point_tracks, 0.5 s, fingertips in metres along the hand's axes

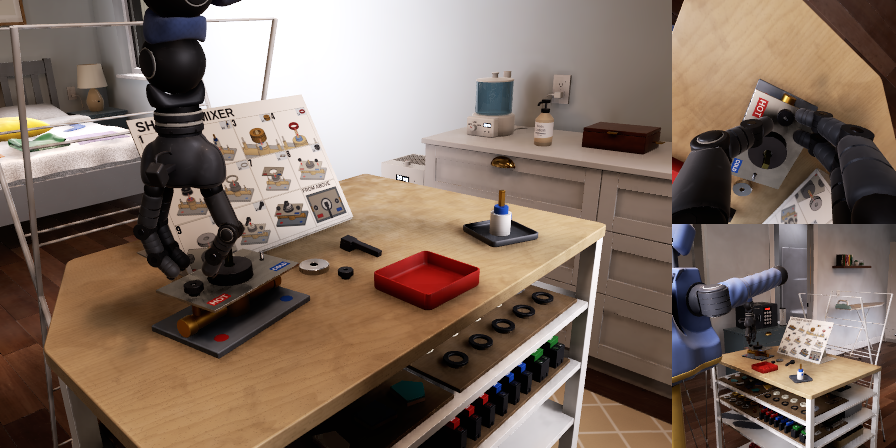R -196 51 790, 1 94 34, -97 -7 21, 27, tips 0 -25 177, 15 24 178, -15 23 178. Camera 420, -4 -94 -33
0: (183.4, 175.0, 0.750)
1: (207.5, 261.5, 0.785)
2: (176.1, 258.6, 0.795)
3 thumb: (0.000, -0.025, 0.177)
4 index: (0.015, 0.024, 0.178)
5 middle: (-0.015, 0.023, 0.178)

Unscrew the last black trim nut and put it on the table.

0: (183.8, 183.9, 0.753)
1: (207.7, 269.6, 0.788)
2: (176.4, 266.7, 0.798)
3 thumb: (0.000, -0.026, 0.177)
5 middle: (-0.015, 0.024, 0.177)
